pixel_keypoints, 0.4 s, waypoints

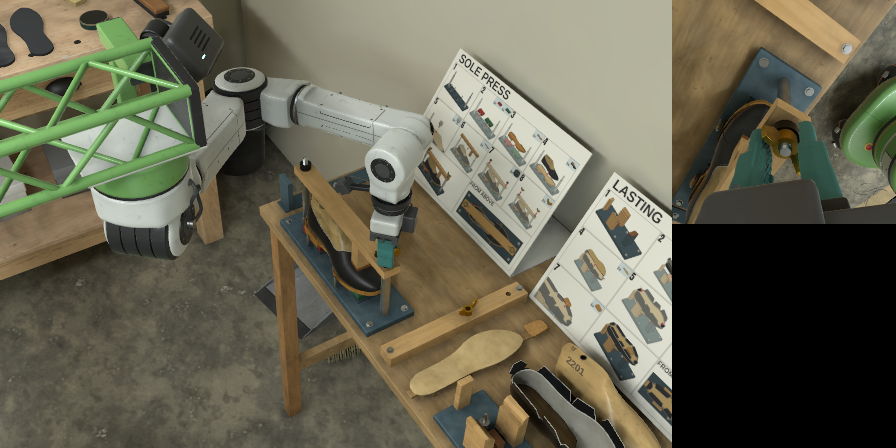R 94 54 1552, 0 72 70, -28 67 -69, 24. Base. Camera 1302, 0 -72 -70

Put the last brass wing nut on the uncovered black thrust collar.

R553468498554526501547557496 B500500500
